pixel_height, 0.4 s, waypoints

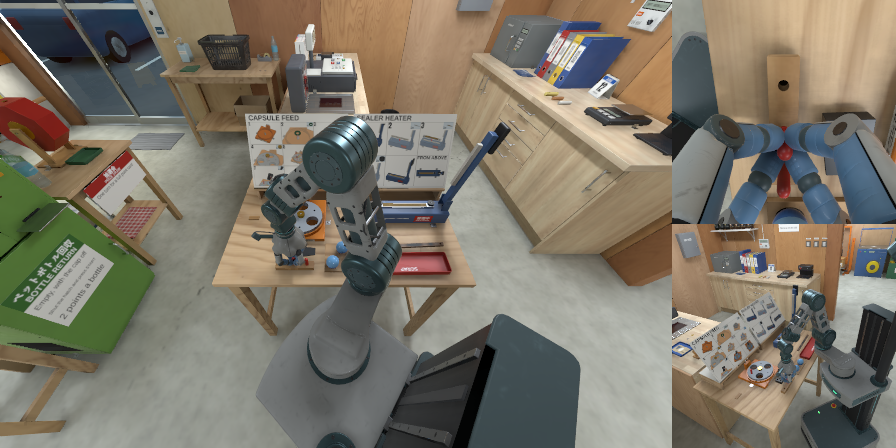R -150 690 415, 0 100 0, 71 0 70, 8, tips 0 -13 157, 14 0 157, 0 14 157, -13 0 157. Base. Head -52 50. Camera 745, 0 77 64, 100 0 0

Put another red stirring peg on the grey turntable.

R292242106500500500492t500507497i489500494m500489494r512500494 B500500500 E501500
